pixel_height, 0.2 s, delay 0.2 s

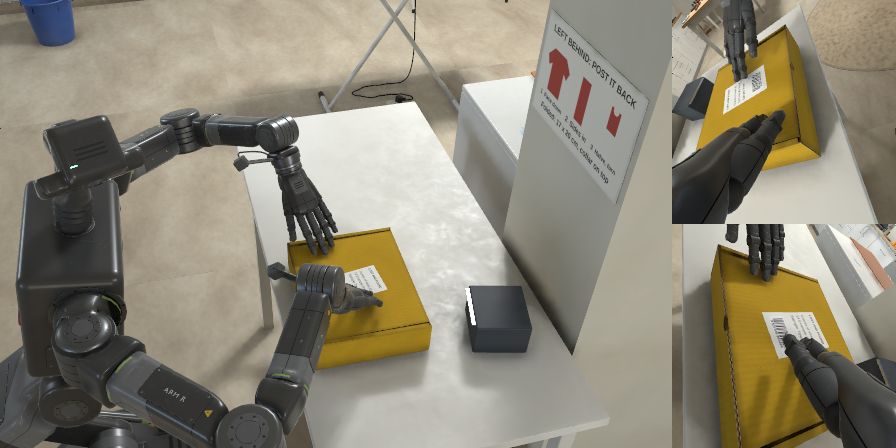R 2 1114 959, -5 99 -10, 48 11 87, 30, tips 56 104 74, 27 143 96, -3 155 100, -18 143 100, -40 122 85. L -90 1114 1257, -6 99 10, -55 -12 83, 30, tips 56 -104 75, 27 -144 97, 4 -154 101, -18 -145 98, -40 -123 86. Base. Camera 1187, 0 66 75, 100 0 0

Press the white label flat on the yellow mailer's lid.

R322334068498499502484t500500500i500500501m507490509r500503496l500500500 L294228069502500502496t500500500i500501500m499508508r500500500l500501500 B500500500
